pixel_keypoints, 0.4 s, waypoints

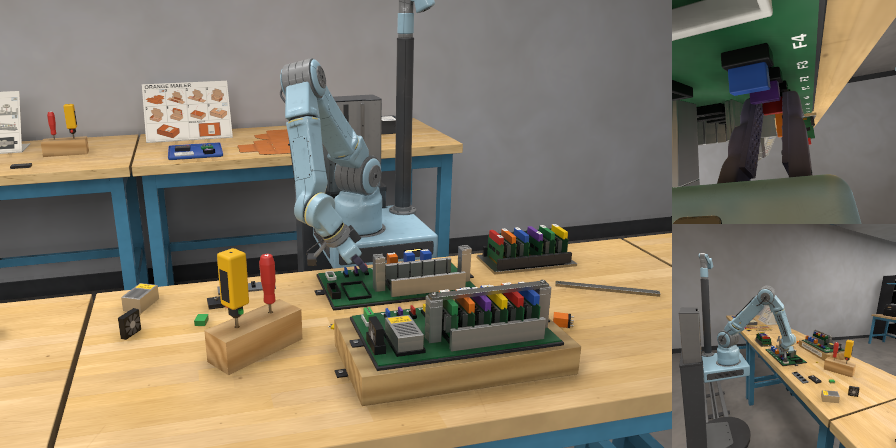R 62 100 1667, 59 71 39, -22 -32 92, 18. Base. Camera 686, -2 -94 -33

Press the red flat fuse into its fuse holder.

R496512502524564507522560497 B500500500
